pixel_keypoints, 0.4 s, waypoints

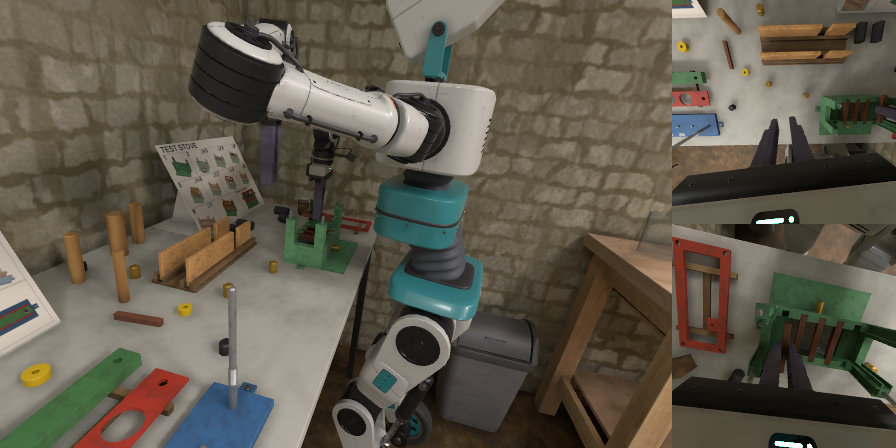R -59 -30 1044, -11 93 34, -19 32 -93, 11. L -140 -98 688, -11 93 34, 12 -33 94, 20. Base. Camera 430, 10 -93 -34

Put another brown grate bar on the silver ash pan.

R489438510487490505485493515 L435340500 B500500500
